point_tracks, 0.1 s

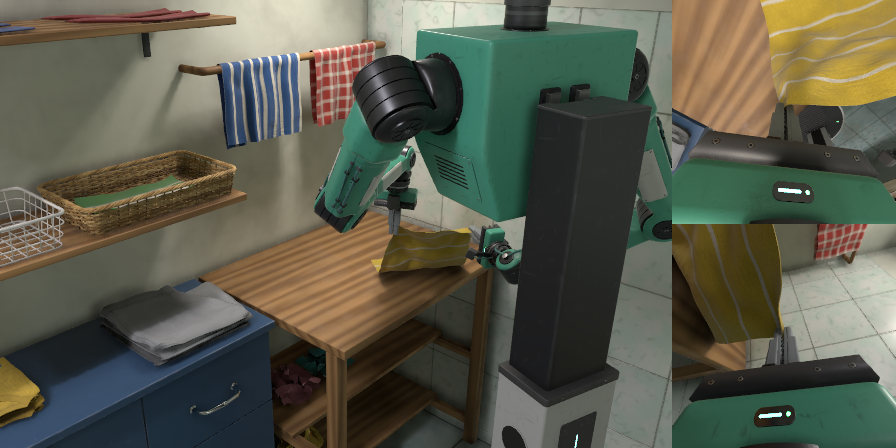R 391 20 1850, -32 -44 84, 4 -89 -45, 2. L 160 15 1805, -3 92 39, 97 13 -23, 2. Base. Camera 894, 0 -92 -38
0: (494.4, 249.8, 1.749)
1: (471.8, 233.3, 1.855)
2: (472.8, 226.5, 1.845)
10: (395.5, 187.9, 1.758)
11: (396.6, 229.1, 1.802)
12: (388.9, 228.1, 1.807)
base: (0.000, 0.000, 0.000)

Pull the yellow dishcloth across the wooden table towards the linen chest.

0: (494.8, 242.7, 1.741)
1: (472.2, 226.2, 1.847)
2: (473.1, 219.9, 1.838)
10: (395.5, 180.8, 1.751)
11: (396.6, 222.3, 1.796)
12: (389.0, 221.3, 1.800)
